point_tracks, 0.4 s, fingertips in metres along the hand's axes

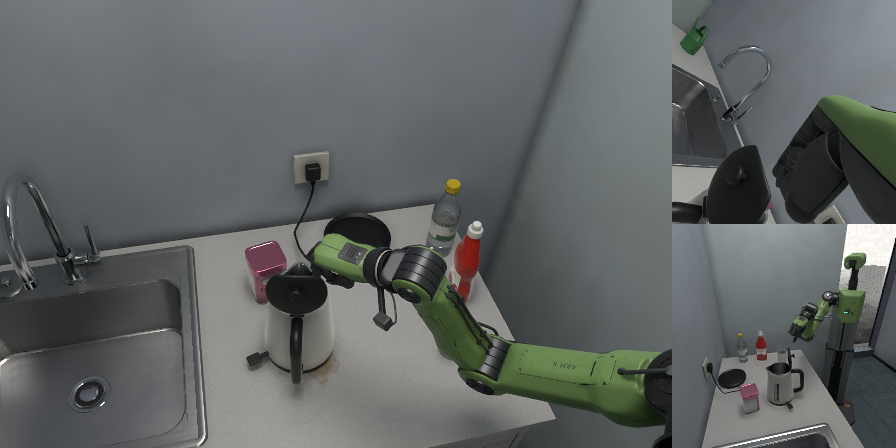R -30 89 997, -33 33 88, -80 -60 -7, 0, tips 21 44 80, 17 48 125, 6 43 74, -10 40 66. Camera 1122, 3 -70 -71
0: (341.0, 254.0, 0.891)
1: (322.6, 276.3, 0.998)
2: (313.6, 269.7, 0.996)
3 thumb: (0.021, 0.044, 0.080)
4 index: (0.017, 0.048, 0.125)
5 middle: (0.006, 0.043, 0.074)
6 ring: (-0.010, 0.040, 0.066)

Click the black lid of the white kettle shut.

0: (350.2, 281.4, 0.909)
1: (318.2, 298.8, 1.008)
2: (310.2, 291.6, 1.004)
4 index: (0.017, 0.048, 0.124)
5 middle: (0.006, 0.044, 0.075)
